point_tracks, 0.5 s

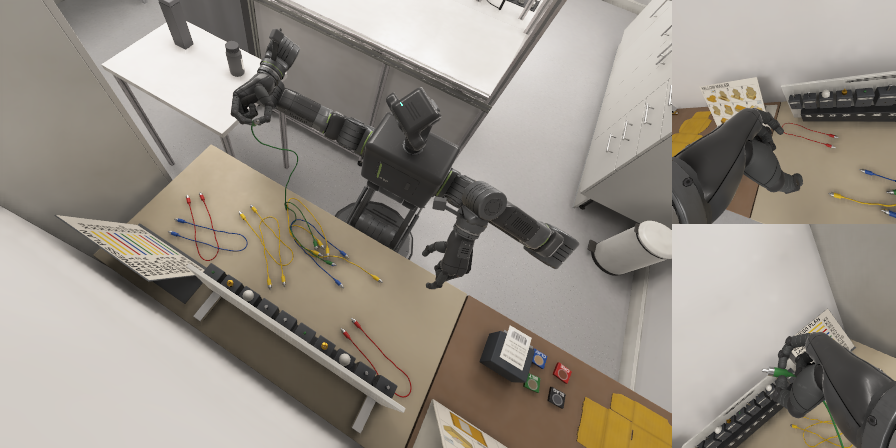R -200 -237 770, 19 98 -4, -97 18 -18, 2, tips 18 33 107, 25 56 109, 6 45 63, -10 43 55, -22 42 51. L 235 116 804, -37 39 84, 3 -90 44, 47, tips 15 -4 124, 16 -88 123, 6 -44 75, -10 -40 66, -22 -39 60. Base. Camera 1105, 9 -44 -89
0: (244.8, 79.0, 0.775)
1: (258.0, 125.6, 0.772)
2: (248.8, 126.7, 0.768)
3: (0.018, 0.033, 0.107)
4: (0.025, 0.056, 0.109)
5: (0.006, 0.045, 0.063)
6: (-0.010, 0.043, 0.055)
7: (-0.022, 0.042, 0.051)
10: (460.1, 253.6, 0.703)
11: (425.7, 255.8, 0.819)
12: (428.3, 281.1, 0.789)
13: (0.015, -0.004, 0.124)
14: (0.016, -0.088, 0.123)
15: (0.006, -0.044, 0.075)
16: (-0.010, -0.040, 0.066)
17: (-0.022, -0.039, 0.060)
base: (0.000, 0.000, 0.000)

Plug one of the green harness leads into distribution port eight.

0: (251.2, 61.3, 0.728)
1: (264.7, 110.9, 0.724)
2: (255.9, 111.8, 0.721)
3: (0.022, 0.044, 0.101)
4: (0.021, 0.045, 0.102)
6: (-0.010, 0.043, 0.056)
10: (408.0, 249.6, 0.782)
11: (384.3, 252.0, 0.896)
12: (380.8, 266.4, 0.877)
13: (0.016, -0.018, 0.106)
14: (0.016, -0.075, 0.108)
15: (0.006, -0.043, 0.075)
17: (-0.021, -0.039, 0.061)
